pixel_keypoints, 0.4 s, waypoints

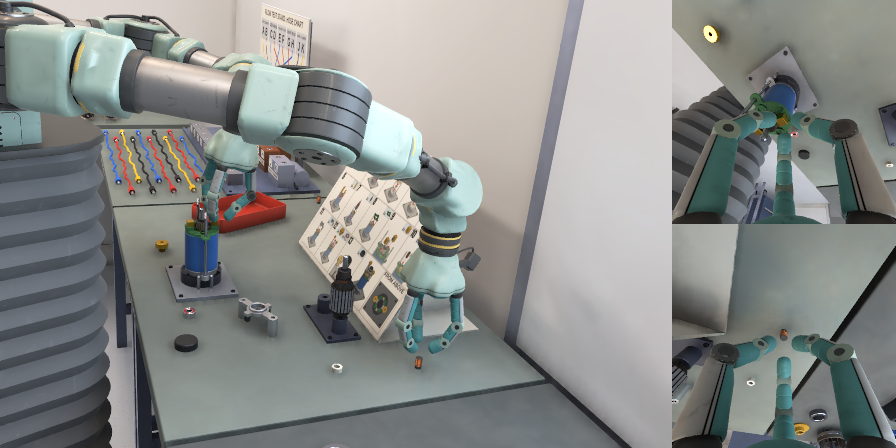R 130 177 1052, -12 94 32, 20 34 -92, 21, tips 0 -19 147, 16 10 147, -16 9 146. L -210 -23 1239, -27 92 28, 91 15 38, 21, tips 0 18 146, 16 -9 146, -17 -9 146. Base. Camera 1378, 8 -93 -36

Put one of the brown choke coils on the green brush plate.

R595589509579686505585703512t500505500i496498500m504498500 L380326512377423512358420514t500500500i500500500m500500500 B500500500
